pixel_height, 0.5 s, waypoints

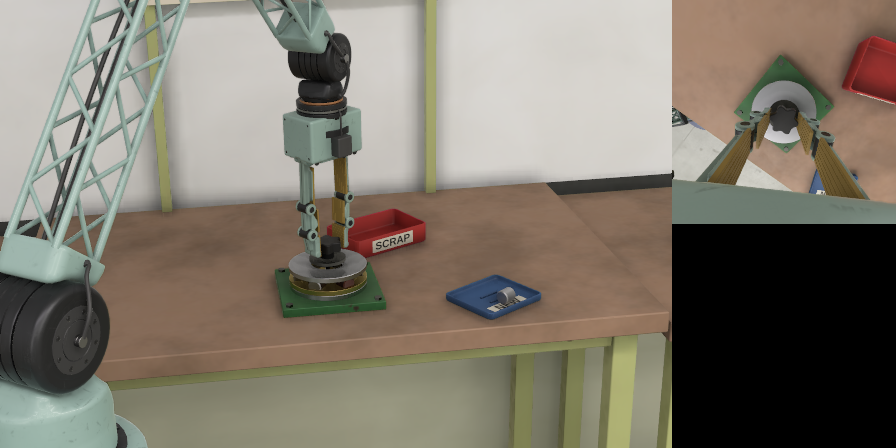R -39 761 1907, 0 100 0, 75 0 66, 53. Base. Camera 871, -1 36 93, 100 3 0

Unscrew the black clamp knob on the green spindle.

R326235114500404500491 B500500500
